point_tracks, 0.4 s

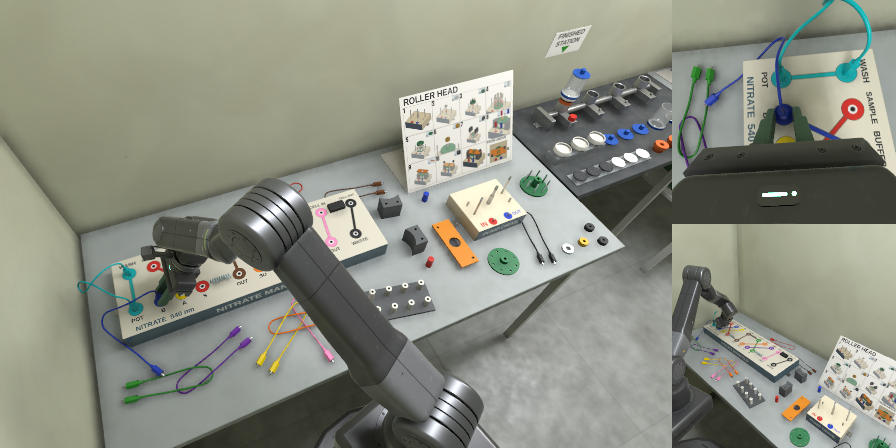R -419 172 1014, -58 66 47, -41 -74 53, 24. Base. Camera 1009, 5 -60 -80
0: (181.7, 263.7, 0.957)
1: (162.9, 302.0, 1.002)
2: (159.4, 286.8, 1.025)
base: (0.000, 0.000, 0.000)

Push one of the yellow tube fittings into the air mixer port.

0: (190.6, 254.6, 0.936)
1: (171.9, 294.7, 0.980)
2: (170.3, 279.6, 1.008)
